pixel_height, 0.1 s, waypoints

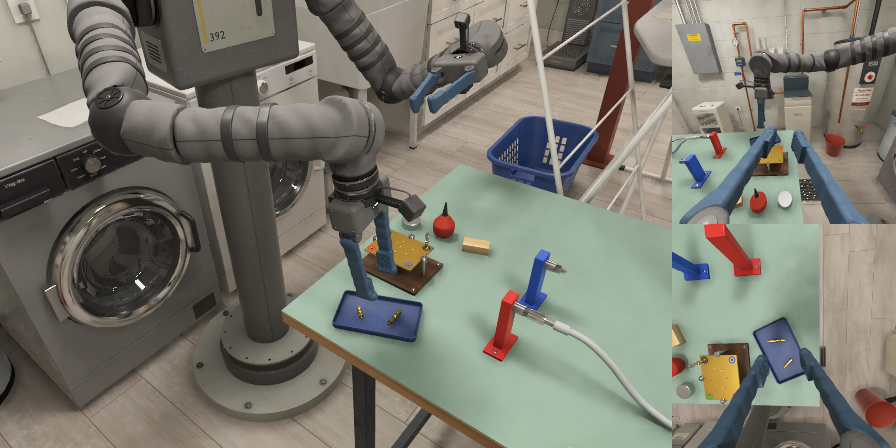R 39 534 602, 16 99 -3, -54 6 -84, 48. L 152 385 923, -61 18 -77, -74 22 63, 25. Camera 639, -2 58 81, 100 4 0

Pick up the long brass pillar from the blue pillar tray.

R387289073502505512500 L423105252500500500500
